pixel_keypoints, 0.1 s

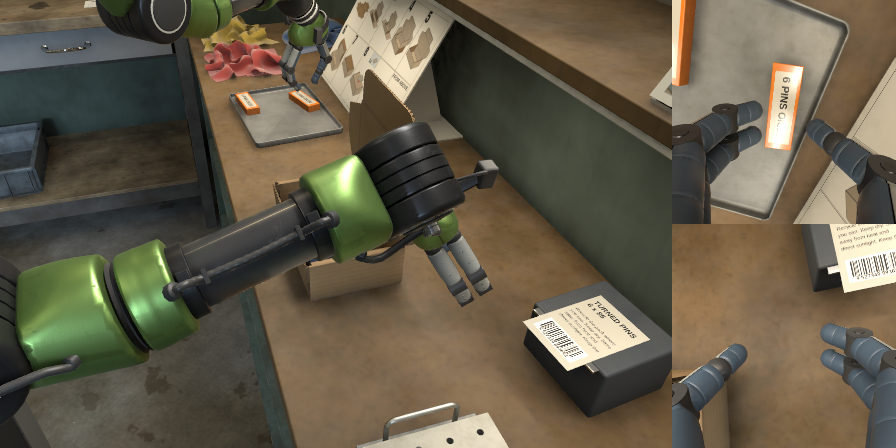R 140 48 656, 46 57 68, 29 63 -72, 60, tips 0 -39 145, 12 37 146, -12 38 146. L -69 -322 1256, -10 74 67, 82 -32 48, 36, tips 0 27 145, 12 -26 147, -12 -26 147. Base. Camera 554, 0 -80 -60

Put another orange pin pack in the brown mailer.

R581469500603525502635598497t500500500i500500500m500501500 L473214506481287506457294505t500500500i500499500m500500500 B500500500
